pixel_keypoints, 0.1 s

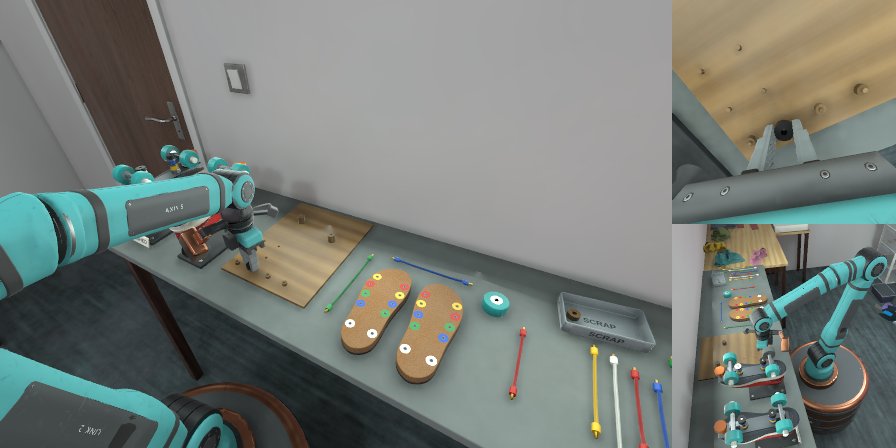R -225 103 867, 5 81 58, 69 39 -60, 24. Camera 1413, -5 -81 -59

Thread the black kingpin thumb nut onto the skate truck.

R404497492411549485416555501
